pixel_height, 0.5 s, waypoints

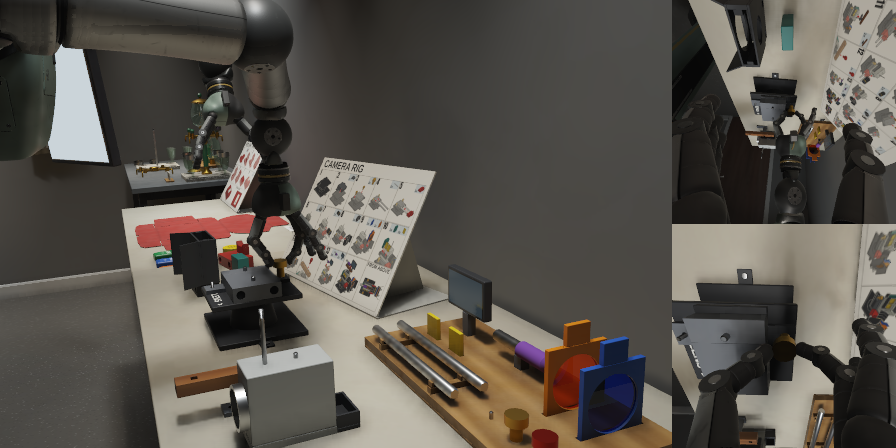R -124 307 1136, 0 100 0, 90 0 44, 22, tips 0 -21 144, 23 78 145, 0 20 146, -23 81 144. L -236 127 1346, 16 88 -45, 94 1 35, 126, tips 0 76 145, 23 -74 147, 0 -74 147, -23 -74 147. Base. Camera 406, -1 21 98, 100 5 0

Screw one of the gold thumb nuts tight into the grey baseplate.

R278256100500420501503t500498500i500500500m500501500r500500500 L230155279500500500500 B500500500
